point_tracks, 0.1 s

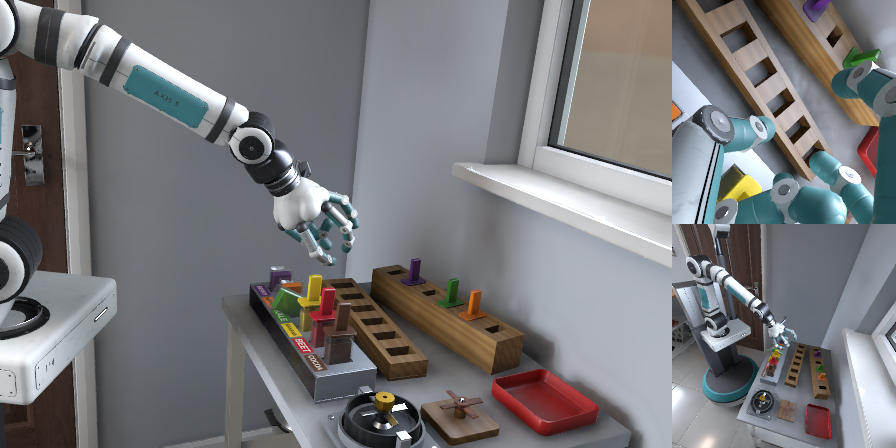R -8 43 1132, 50 72 48, 43 28 -86, 38, tips 0 -24 147, 62 -20 147, 17 23 146, -17 23 147, 20 7 93. Base. Camera 559, 8 -95 -30
0: (295.0, 197.5, 1.075)
1: (323.9, 241.7, 1.158)
2: (337.5, 251.9, 1.107)
3: (0.000, -0.024, 0.147)
4: (0.062, -0.020, 0.147)
5: (0.017, 0.023, 0.146)
6: (-0.017, 0.023, 0.147)
7: (0.020, 0.007, 0.093)
base: (0.000, 0.000, 0.000)

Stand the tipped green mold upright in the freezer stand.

0: (266.5, 194.6, 1.064)
1: (296.9, 240.1, 1.146)
2: (308.7, 250.9, 1.095)
6: (-0.018, 0.024, 0.147)
7: (0.020, 0.006, 0.094)
